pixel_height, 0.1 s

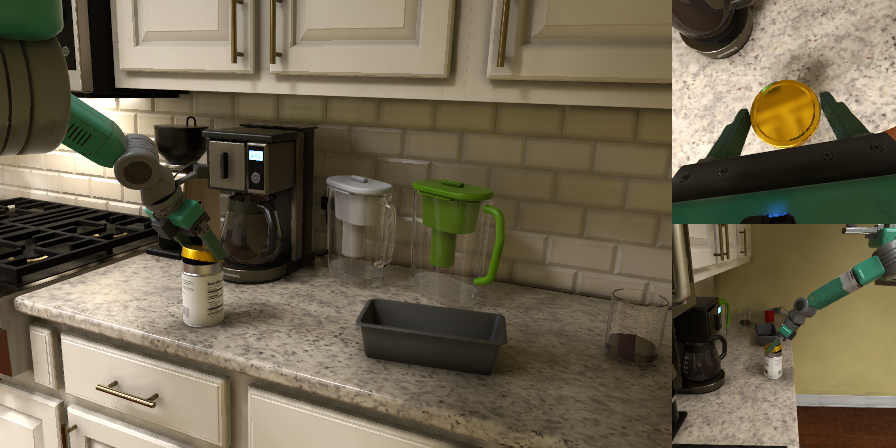R -247 307 1032, 36 80 47, 80 0 -60, 84. Camera 454, 1 24 97, 100 -3 0

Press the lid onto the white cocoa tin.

R201249145504501497490
